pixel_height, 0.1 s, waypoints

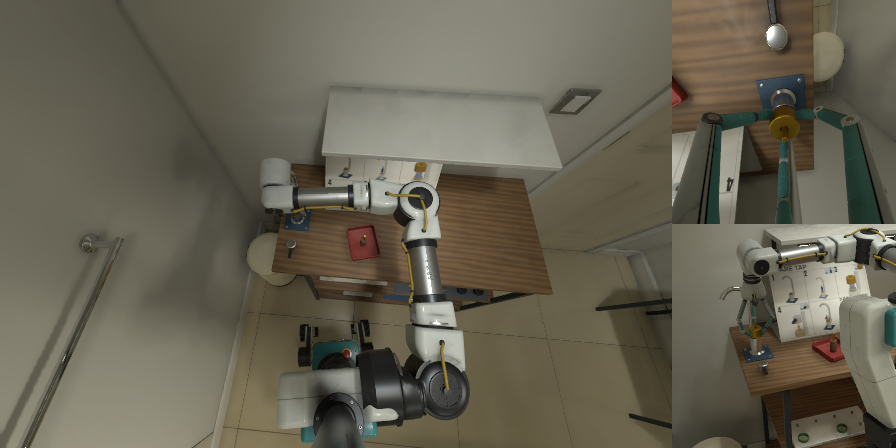R -157 850 444, 1 99 17, -74 -10 67, 37, tips 0 -24 197, 20 14 197, -23 13 199. Camera 946, 0 91 41, 100 0 0

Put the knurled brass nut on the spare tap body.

R294207097503588516499t500536486i455470475m550472471
